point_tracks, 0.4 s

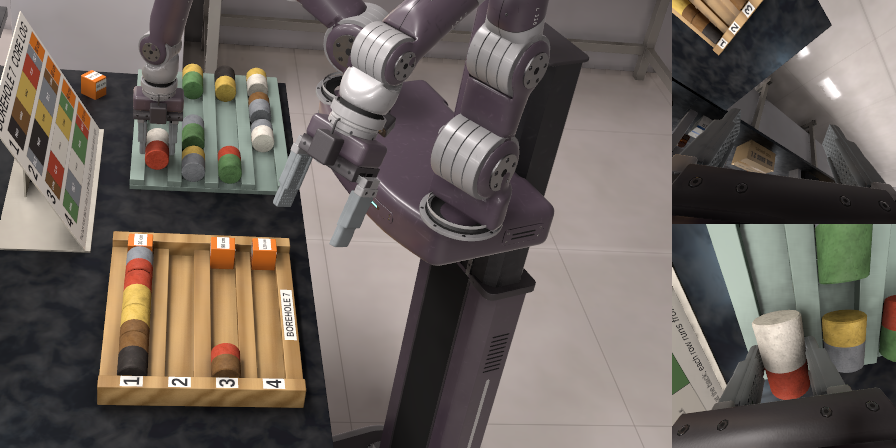R -355 -155 2137, -12 80 58, 99 3 16, 47. L -29 -9 1356, -39 87 29, 70 49 -53, 94. Base. Camera 2080, 13 -80 -58
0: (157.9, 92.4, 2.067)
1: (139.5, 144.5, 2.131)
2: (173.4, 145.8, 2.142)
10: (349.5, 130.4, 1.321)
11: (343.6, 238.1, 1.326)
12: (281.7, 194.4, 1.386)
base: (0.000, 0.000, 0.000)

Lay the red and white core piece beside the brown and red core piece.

0: (167.1, 86.3, 1.981)
1: (151.1, 140.9, 2.046)
2: (179.4, 142.1, 2.055)
10: (351.0, 130.9, 1.321)
11: (344.7, 238.6, 1.326)
12: (282.8, 194.6, 1.385)
